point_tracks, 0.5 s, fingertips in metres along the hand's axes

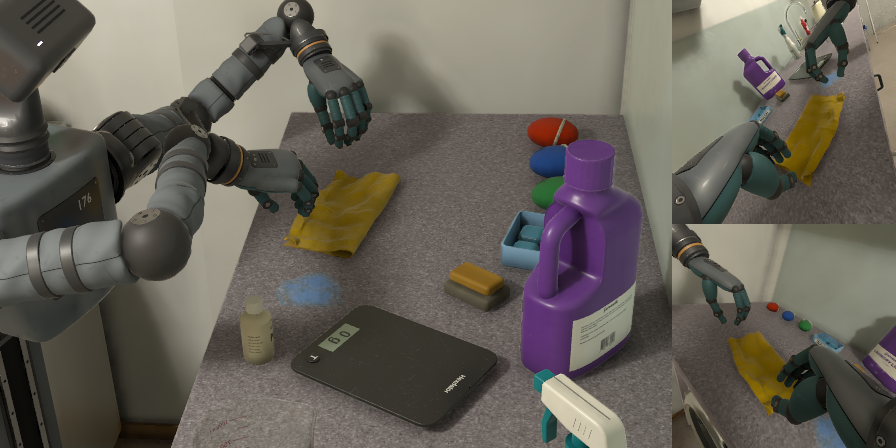R -76 -34 1663, 16 59 79, 93 -36 8, 20, tips 15 29 124, 21 64 125, 4 65 125, -13 65 121, -28 67 110. L 1 -142 1844, 16 94 30, -48 -19 86, 21, tips 15 -29 125, 21 -65 125, 4 -65 125, -13 -65 122, -28 -67 109. Camera 879, -5 -86 -50
0: (267.4, 147.7, 1.568)
1: (271.1, 204.7, 1.662)
2: (296.5, 195.0, 1.665)
3 thumb: (0.015, 0.029, 0.124)
4 index: (0.021, 0.064, 0.125)
5 middle: (0.004, 0.065, 0.125)
6 ring: (-0.013, 0.065, 0.121)
7 little: (-0.028, 0.067, 0.110)
10: (323.2, 65.3, 1.808)
11: (329.6, 135.3, 1.861)
12: (341.4, 138.5, 1.826)
13 thumb: (0.015, -0.029, 0.125)
14 index: (0.021, -0.065, 0.125)
15 middle: (0.004, -0.065, 0.125)
16 ring: (-0.013, -0.065, 0.122)
17 little: (-0.028, -0.067, 0.109)

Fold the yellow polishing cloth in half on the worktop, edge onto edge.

0: (257.7, 131.3, 1.513)
1: (264.9, 197.4, 1.598)
2: (291.9, 188.3, 1.600)
4 index: (0.021, 0.065, 0.125)
10: (323.2, 65.4, 1.808)
11: (329.6, 135.4, 1.861)
12: (341.3, 138.5, 1.827)
13 thumb: (0.015, -0.029, 0.124)
14 index: (0.021, -0.065, 0.126)
15 middle: (0.004, -0.064, 0.125)
16 ring: (-0.013, -0.064, 0.122)
